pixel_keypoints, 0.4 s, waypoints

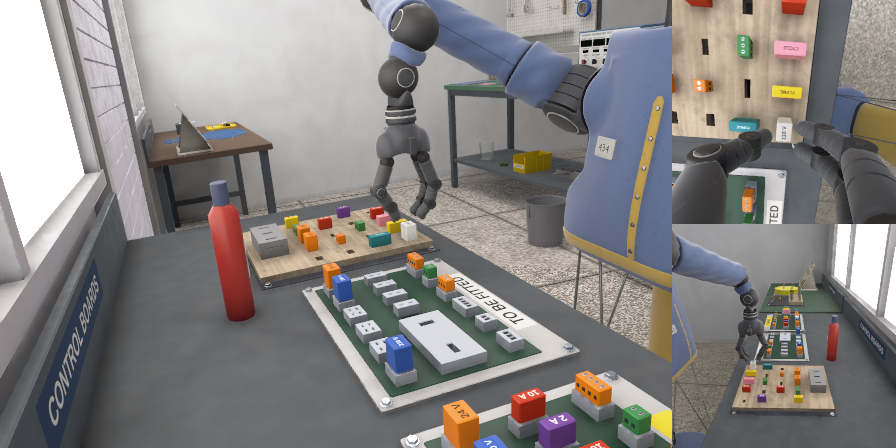R 147 -31 1074, 11 95 30, 94 -19 27, 29, tips 0 -27 177, 15 25 178, -15 25 178. Base. Camera 1330, -11 -95 -30

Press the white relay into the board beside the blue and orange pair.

R567409507561496508580490506t500500500i500500500m500500500 B500500500
